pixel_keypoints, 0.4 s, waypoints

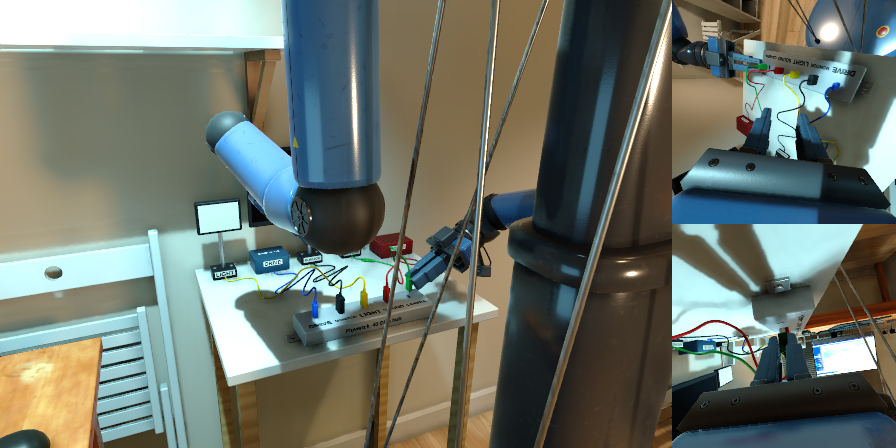R 159 109 904, -79 60 -15, 39 30 -87, 13. L -42 9 828, 57 67 48, -73 68 -8, 36. Base. Camera 1225, 0 -95 -33

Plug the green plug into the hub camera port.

R622533504575584498580590510 L435436500 B500500500
